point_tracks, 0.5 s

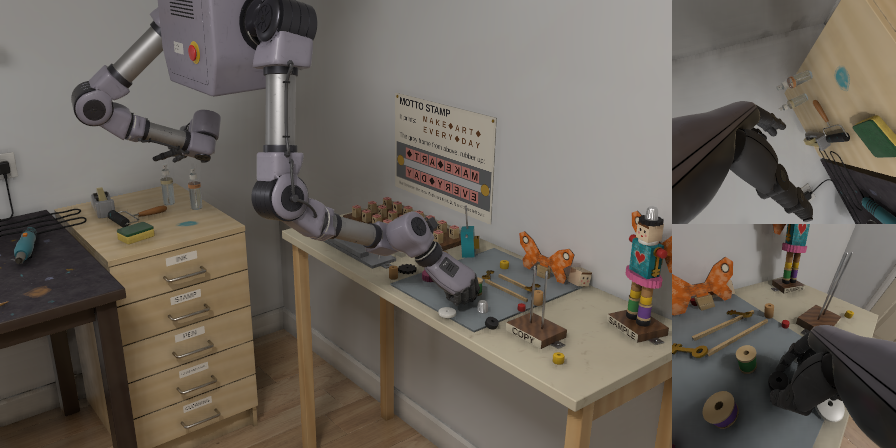R 293 169 1787, 20 70 69, 82 26 -50, 12, tips 14 28 125, 22 66 126, 5 44 72, -11 40 64, -27 38 58. L -495 -195 2242, -89 38 26, -23 13 -96, 96, tips 15 12 123, 26 -105 124, 5 -106 125, -16 -106 122, -40 -102 103. Base. Camera 1643, -3 -93 -37
0: (456.2, 261.5, 1.705)
1: (454.8, 293.6, 1.795)
2: (467.3, 297.8, 1.779)
3: (0.014, 0.028, 0.125)
4: (0.022, 0.066, 0.126)
5: (0.005, 0.044, 0.072)
6: (-0.011, 0.040, 0.064)
7: (-0.027, 0.038, 0.058)
10: (199.8, 139.5, 2.210)
11: (156.0, 157.1, 2.186)
12: (173.8, 155.3, 2.297)
13: (0.015, 0.012, 0.123)
14: (0.026, -0.105, 0.124)
15: (0.005, -0.106, 0.125)
16: (-0.016, -0.106, 0.122)
17: (-0.040, -0.102, 0.103)
base: (0.000, 0.000, 0.000)

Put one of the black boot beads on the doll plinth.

0: (472.4, 234.4, 1.647)
1: (473.2, 270.0, 1.734)
2: (481.2, 272.7, 1.724)
3: (0.016, 0.039, 0.122)
4: (0.021, 0.055, 0.123)
5: (0.005, 0.044, 0.067)
6: (-0.011, 0.041, 0.059)
7: (-0.027, 0.038, 0.055)
10: (199.7, 139.6, 2.210)
11: (156.0, 157.1, 2.186)
12: (173.7, 155.4, 2.297)
